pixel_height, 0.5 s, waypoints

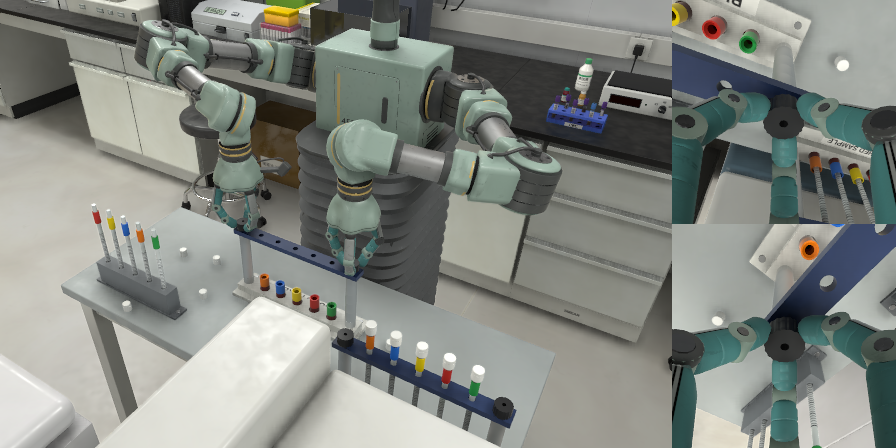R -183 645 941, 0 100 0, -38 0 -93, 21, tips 0 -18 146, 17 9 146, -15 9 146. L 37 645 809, 0 100 0, 94 0 35, 21, tips 0 18 147, 16 -10 146, -16 -9 146. Base. Camera 831, 1 57 82, 100 -1 0

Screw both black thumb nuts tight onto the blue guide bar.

R242220187499568500485t500515493i481489489m516490490 L351261187500567500484t500478488i476515484m525514483 B500500500
